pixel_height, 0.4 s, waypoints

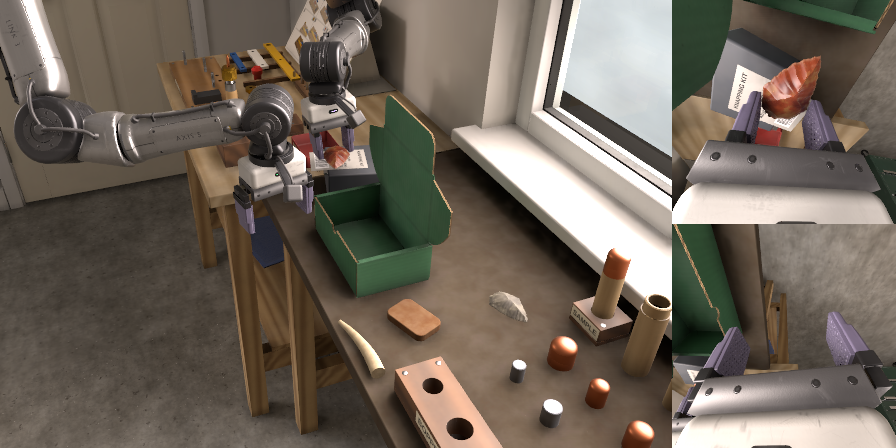R -104 596 879, 0 100 0, -84 0 -54, 94. L -12 615 1134, 9 100 -2, -93 8 -35, 51. Base. Camera 738, -1 58 82, 100 1 0

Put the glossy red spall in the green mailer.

R275211142500500500500 L353181119500500500497 B500500500
